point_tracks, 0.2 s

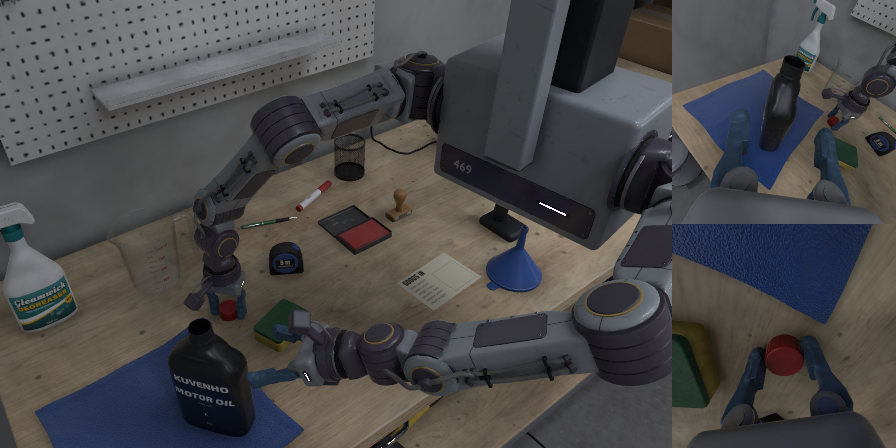R -211 167 1136, 0 79 62, -98 -13 17, 37. L -93 183 810, -88 12 47, 31 -59 74, 72. Base. Camera 846, -1 -79 -62
0: (219.8, 262.5, 1.062)
1: (241.3, 310.4, 1.132)
2: (213.5, 305.9, 1.141)
10: (344.4, 352.9, 0.754)
11: (281.0, 330.2, 0.844)
12: (254.6, 380.3, 0.776)
base: (0.000, 0.000, 0.000)

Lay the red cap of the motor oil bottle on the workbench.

0: (219.7, 262.4, 1.062)
1: (245.7, 311.1, 1.130)
2: (209.1, 305.2, 1.142)
10: (344.3, 352.9, 0.754)
11: (280.9, 330.3, 0.844)
12: (254.4, 380.3, 0.776)
